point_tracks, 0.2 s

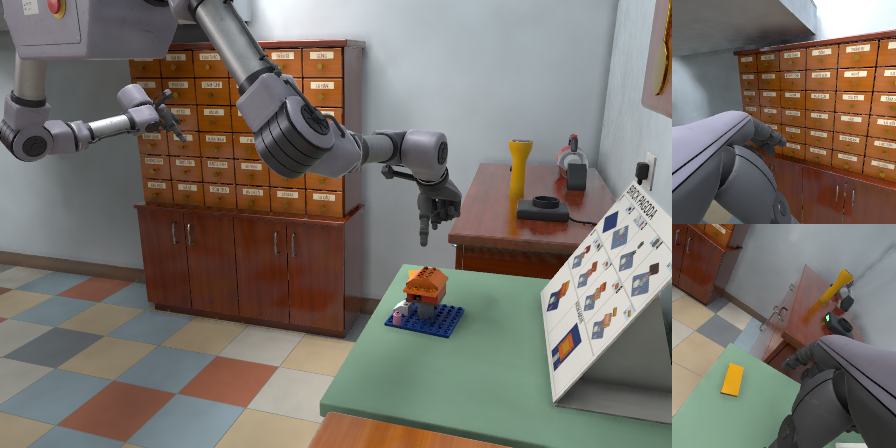R 207 19 1173, 3 96 29, 44 -28 85, 71, tips 15 -12 123, 26 105 124, 5 44 76, -11 40 66, -27 38 59. L -490 -290 1699, 47 57 67, 41 53 -74, 96, tips 15 12 123, 26 -105 124, 5 -106 125, -16 -106 122, -40 -102 103. Base. Camera 496, -1 -96 -29
0: (432.3, 177.1, 1.138)
1: (424.7, 238.0, 1.134)
2: (437.1, 225.7, 1.212)
3: (0.015, -0.012, 0.123)
4: (0.026, 0.105, 0.124)
5: (0.005, 0.044, 0.076)
6: (-0.011, 0.040, 0.066)
7: (-0.027, 0.038, 0.059)
10: (151.1, 102.3, 1.618)
11: (181.5, 137.9, 1.656)
12: (174.3, 122.7, 1.742)
13: (0.015, 0.012, 0.123)
14: (0.026, -0.105, 0.124)
15: (0.005, -0.106, 0.125)
16: (-0.016, -0.106, 0.122)
17: (-0.040, -0.102, 0.103)
base: (0.000, 0.000, 0.000)

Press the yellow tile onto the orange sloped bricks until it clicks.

0: (432.3, 177.1, 1.138)
1: (424.9, 237.9, 1.136)
2: (436.9, 225.9, 1.211)
3: (0.015, -0.010, 0.123)
4: (0.026, 0.101, 0.125)
5: (0.005, 0.043, 0.074)
6: (-0.012, 0.040, 0.065)
